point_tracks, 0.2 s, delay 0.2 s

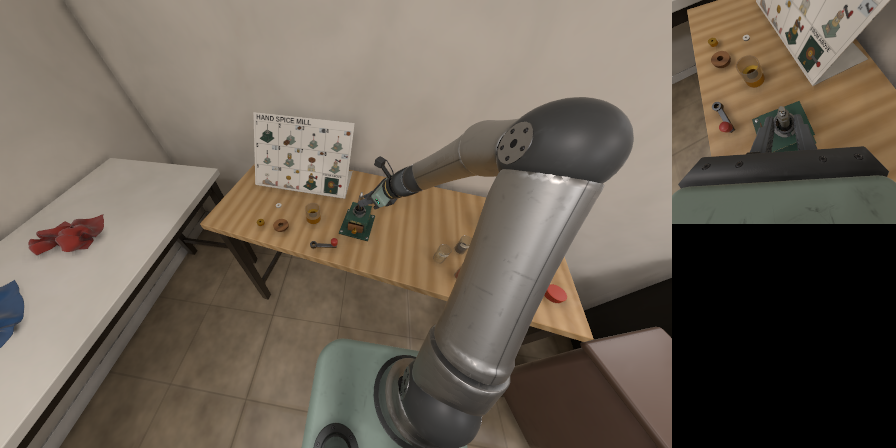R 100 -83 780, -53 18 83, 58 -64 51, 28. Base. Head 9 51. Camera 696, 0 -63 -78
0: (388.6, 188.5, 0.681)
1: (360.0, 203.2, 0.768)
2: (367.1, 195.1, 0.793)
base: (0.000, 0.000, 0.000)
head: (0.152, 0.896)

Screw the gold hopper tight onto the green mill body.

0: (393.9, 168.5, 0.627)
1: (367.0, 196.7, 0.704)
2: (369.7, 186.6, 0.733)
